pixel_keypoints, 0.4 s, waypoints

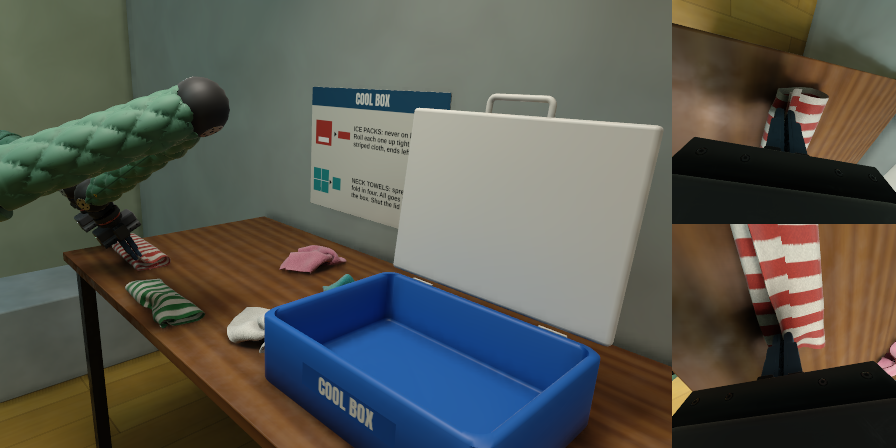R -570 87 1429, 32 78 54, 68 -59 44, 3. L -687 46 1559, 32 78 54, 68 -59 44, 3. Camera 525, 3 -96 -27

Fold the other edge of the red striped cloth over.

R276490498295544496305534499 L256470497282511499274521496
